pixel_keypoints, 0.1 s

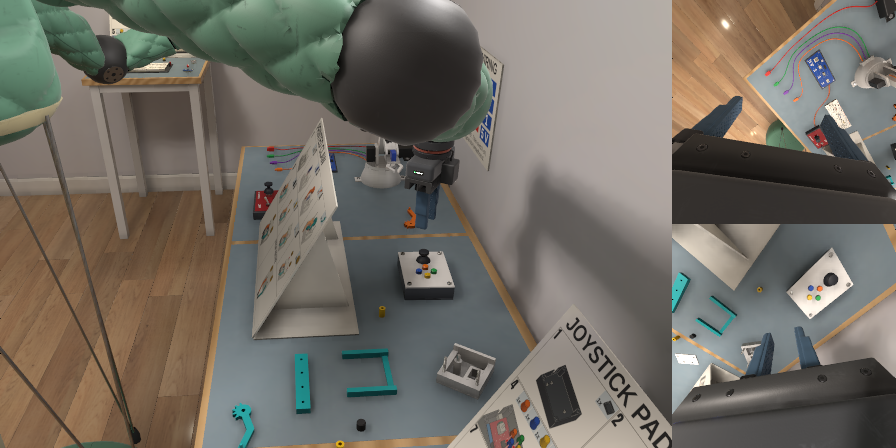R 158 -13 1044, -1 87 49, 48 -43 77, 30. L -149 -486 1645, 0 86 50, 70 36 -62, 110. Base. Camera 1503, 0 -87 -49

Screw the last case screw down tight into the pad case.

done
